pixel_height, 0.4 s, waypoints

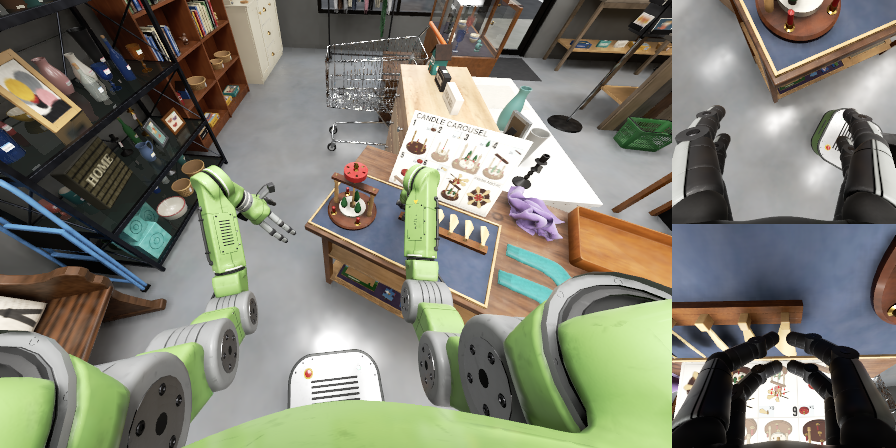R 284 652 537, 22 89 40, -87 0 48, 7, tips 19 -12 144, 18 10 143, -18 11 143, -18 -10 143. L -193 610 438, 40 89 23, 56 -3 -83, 126, tips 18 74 147, 18 -74 147, -18 -74 147, -18 74 147. Base. Camera 738, 0 82 57, 100 0 0

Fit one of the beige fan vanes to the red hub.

R410205081500500500516t500492503i500509503m500508503r500490503 L277220128 B500500500
